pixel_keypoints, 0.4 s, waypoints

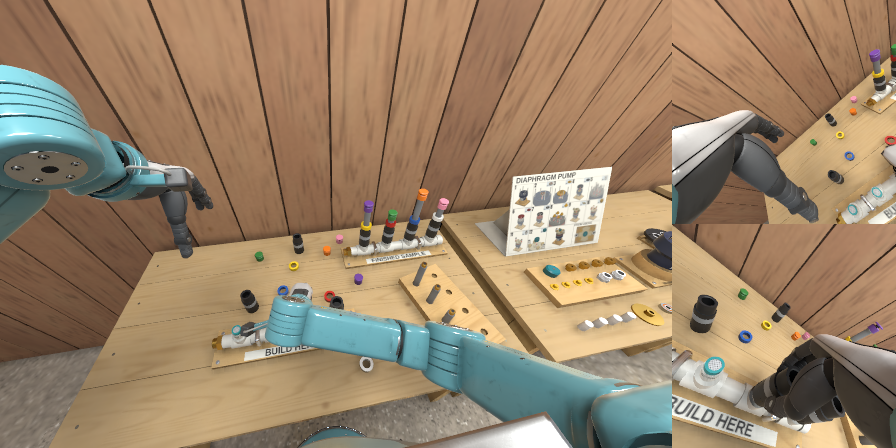R -89 234 590, 0 73 68, 6 -68 73, 36, tips 15 21 124, 21 73 125, 3 72 126. L -239 1 384, 0 73 68, 17 67 -72, 96, tips 15 12 123, 21 -106 124, 4 -106 125. Base. Camera 701, 0 -73 -68

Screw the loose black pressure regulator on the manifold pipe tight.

R460595498472647501460618497t500496500i500503500m500504500 L323402499 B500500500
